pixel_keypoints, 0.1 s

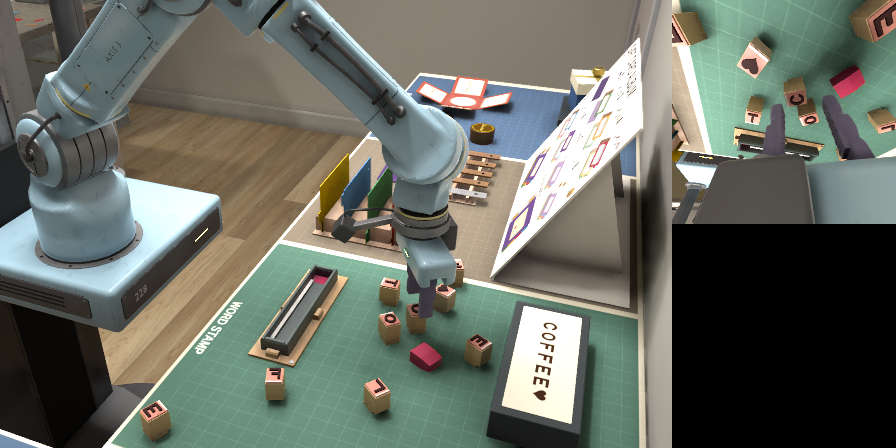R 101 79 848, 0 86 51, 19 50 -84, 39. Camera 563, 0 -86 -52

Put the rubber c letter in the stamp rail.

R584471501571574500584614500
